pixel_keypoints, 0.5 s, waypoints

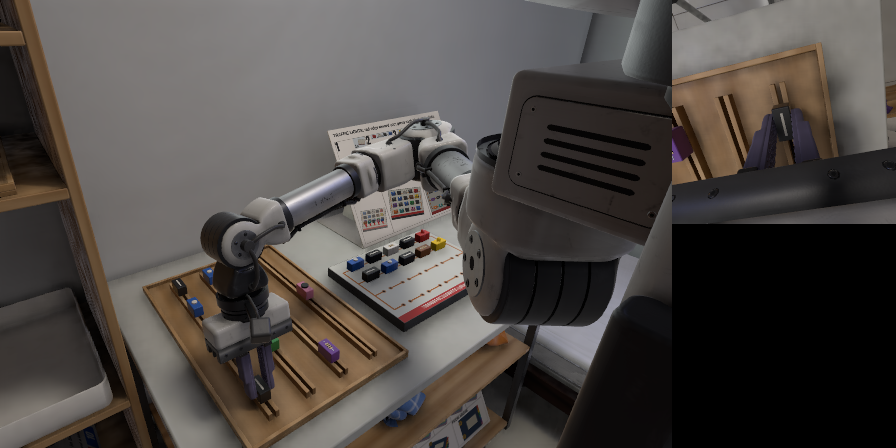R -112 232 607, 10 95 30, -78 26 -57, 18. Base. Camera 522, 2 -89 -45

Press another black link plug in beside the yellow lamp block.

R410597481430705474417715490 B500500500
